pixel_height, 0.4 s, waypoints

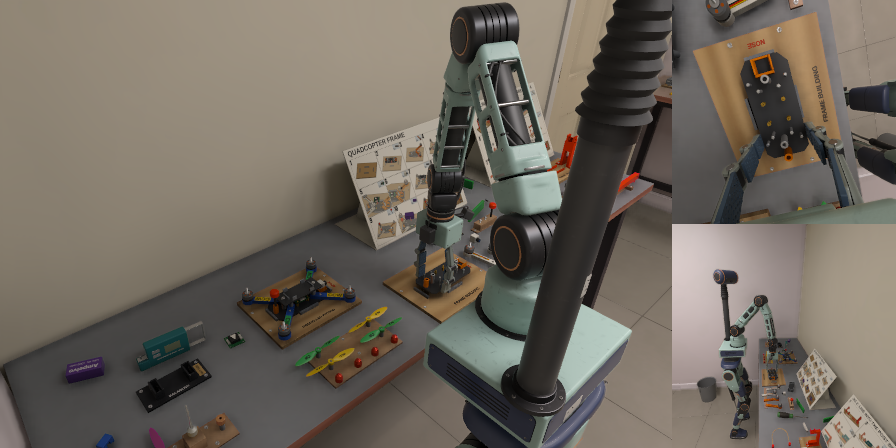R 238 785 1003, 0 100 0, 64 0 -77, 71. Base. Camera 833, -1 53 85, 100 1 0

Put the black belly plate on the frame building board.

R432276045500500500494 B500500500
